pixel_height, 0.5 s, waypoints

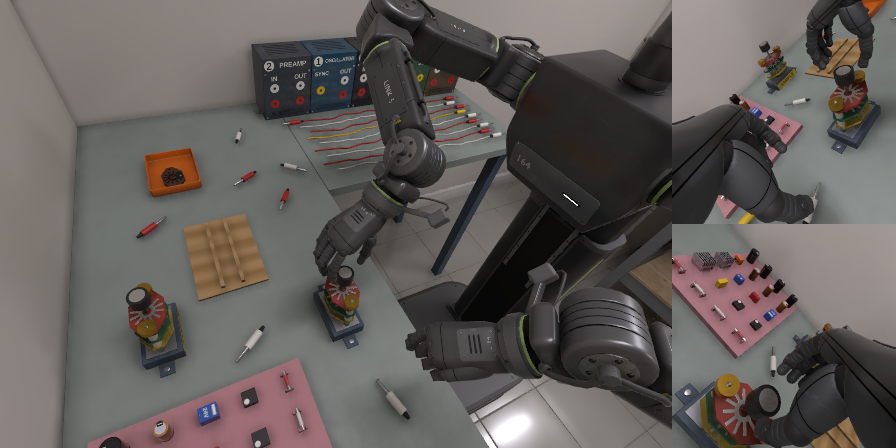R 60 457 329, -3 100 0, -82 -2 -57, 46, tips 12 10 104, 18 68 106, 3 69 105, -10 69 102, -24 70 92. L 175 446 194, 0 97 25, 100 0 -1, 31, tips 13 -10 104, 13 -69 105, 5 -36 62, -9 -33 56, -18 -33 50. Base. Camera 619, 7 73 68, 100 -9 0

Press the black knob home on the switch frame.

R345275137500500497499t500500500i500500500m500501499r500500500l500500500 L433347173500500500499t500501500i500501500m500500500r500499499l500500500 B500500499
